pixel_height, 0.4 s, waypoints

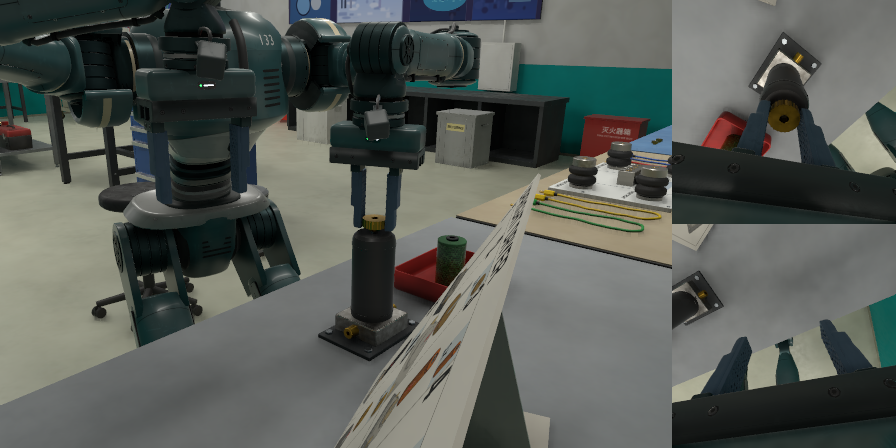R -142 147 577, -1 100 -1, -81 -1 -59, 74. L 52 215 681, 0 100 0, -95 0 32, 31. Base. Camera 381, 0 31 95, 100 -1 0

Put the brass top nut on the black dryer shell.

R202185233501500500500 L374218165500500500515 B499500500
